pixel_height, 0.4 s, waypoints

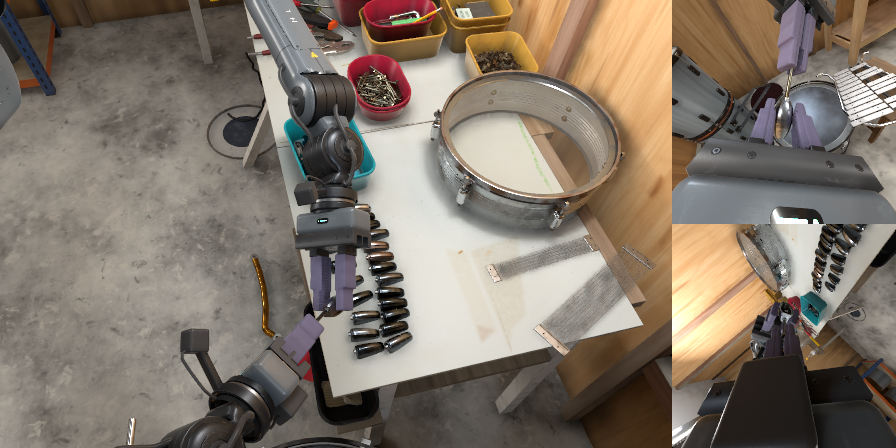R -38 626 265, 45 40 80, -53 84 -13, 7. L -6 655 319, 0 40 -92, -84 50 22, 26. Base. Camera 939, 0 83 56, 100 0 0

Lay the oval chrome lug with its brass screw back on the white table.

R306330312501500501509 L332301284500500500474 B500500500
